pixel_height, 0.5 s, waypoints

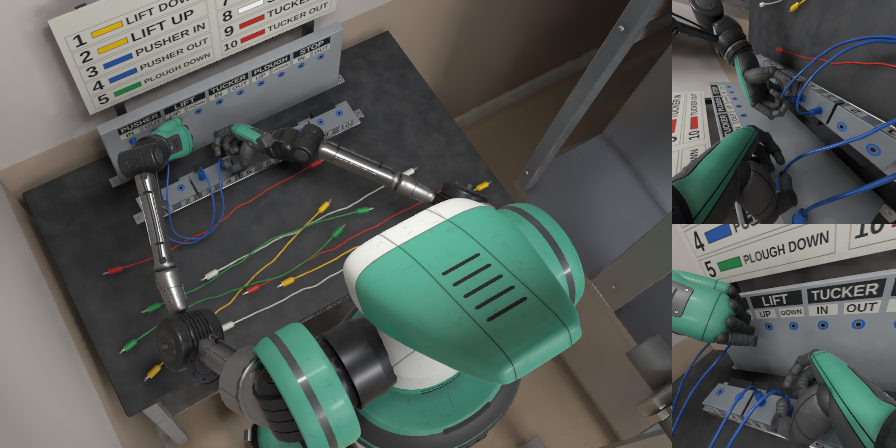R -161 1409 756, -65 67 -36, -51 -3 86, 6, tips 17 32 106, 18 62 108, 7 43 72, -10 41 62, -22 40 57. L -273 1347 760, -48 72 50, -85 -24 -47, 6, tips 18 -32 106, 18 -62 108, 7 -44 72, -10 -39 63, -21 -40 56. Base. Camera 1492, 6 91 40, 100 -7 0

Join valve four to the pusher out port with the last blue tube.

R218160084500500500494t500505500i500495500m500500502r500499504l501499503 L161143144500500500494t500495500i501505500m500501502r500499503l501501503
